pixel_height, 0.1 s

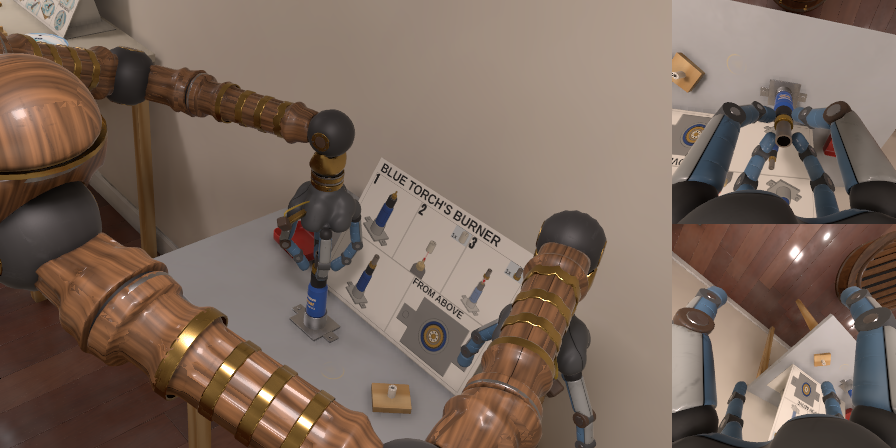R 333 840 793, 0 100 0, -62 0 79, 195, tips 0 -110 179, 109 0 179, 0 109 179, -109 0 179. L 48 949 1231, 0 100 1, -100 0 -7, 39, tips 0 29 179, 29 0 178, 0 -29 179, -30 0 179. Base. Camera 1107, 5 57 82, 100 -8 0

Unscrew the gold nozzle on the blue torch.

R520403267500500500500 L320261159499548501501i500500500m500500500r499500500 B500500500
